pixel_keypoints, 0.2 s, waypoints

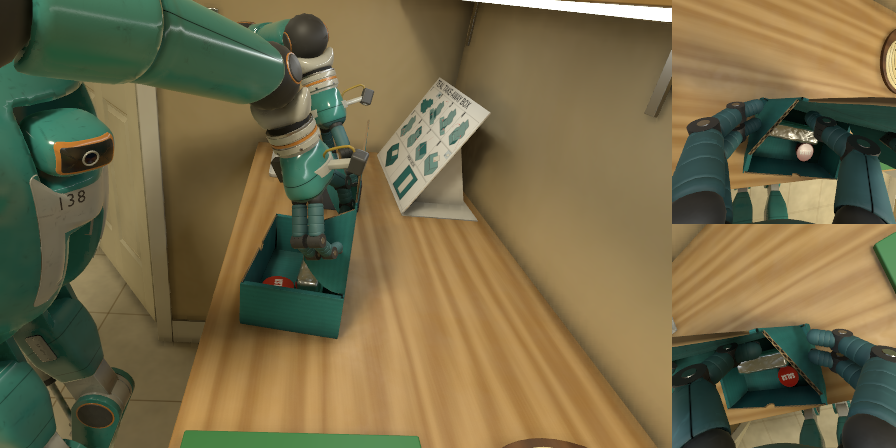R 4 19 621, 34 77 55, -34 64 -69, 45, tips 0 -31 129, 12 30 131, -12 32 131. L 22 -86 791, 30 92 24, 15 21 -97, 47, tips 0 32 146, 12 -30 147, -12 -33 147. Base. Camera 466, 11 -88 -46

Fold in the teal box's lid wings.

R464404533508489522492532531t500499501i500501500m500496500 L483330482511433484504428479t500499500i500500500m500507499 B500500500
